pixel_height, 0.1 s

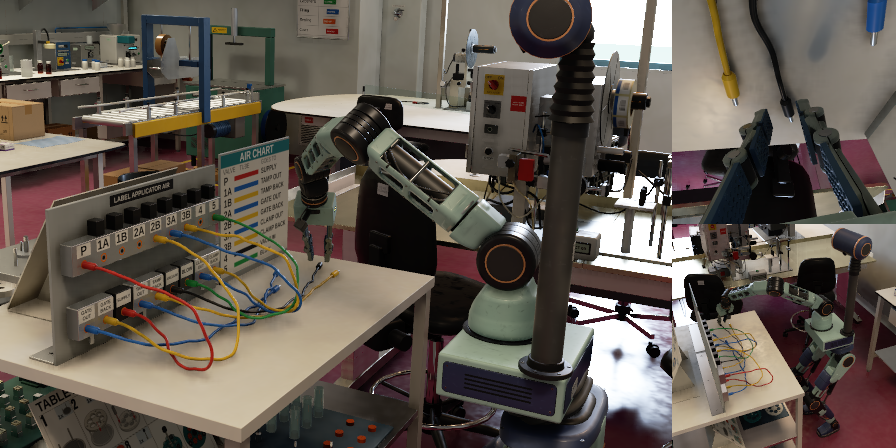R -23 625 2057, 7 88 47, -99 0 15, 30. Base. Camera 678, 1 26 97, 100 -3 0

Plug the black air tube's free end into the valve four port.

R317256039500503500500
